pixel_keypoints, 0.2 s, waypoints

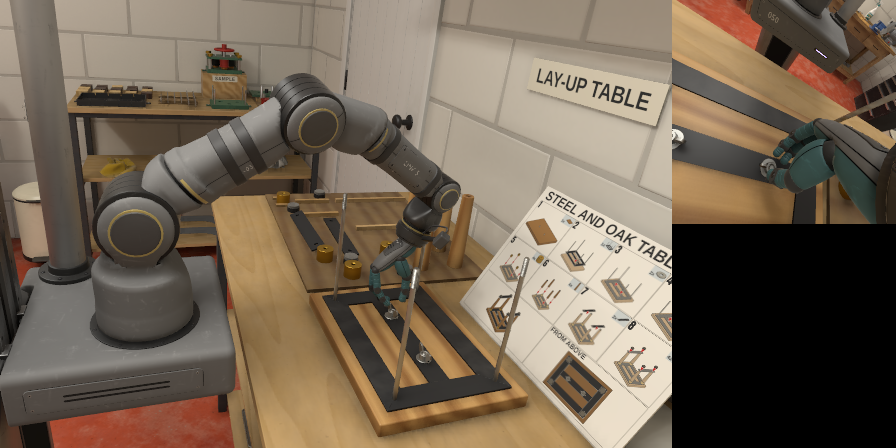R 108 138 954, 19 94 30, -98 16 13, 16, tips 13 25 104, 20 54 106, 5 54 105. Base. Camera 571, 9 -91 -40

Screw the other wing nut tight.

R545533500566614510545622503t500499500m500500500 B500500500
